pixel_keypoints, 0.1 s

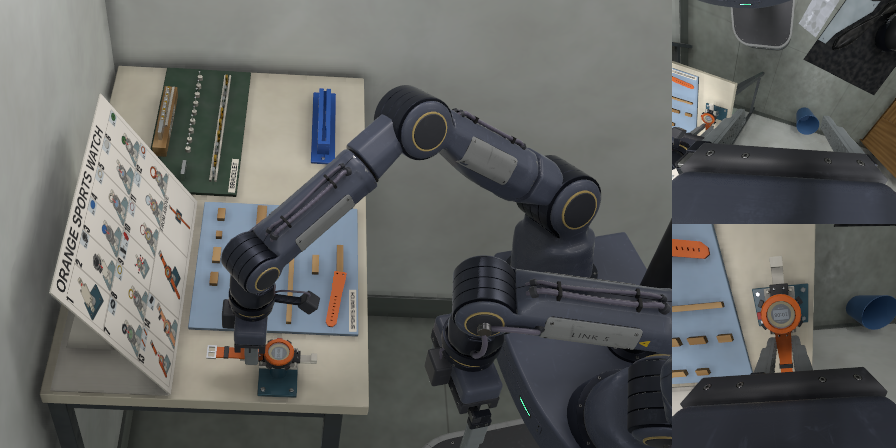R -134 201 1566, -6 66 75, -1 75 -66, 21. L 148 225 1230, -6 66 75, 25 74 -63, 110. Base. Camera 1384, 6 -66 -75

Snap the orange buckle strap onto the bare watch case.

R416619500417664503415708497 L631685500 B500500500
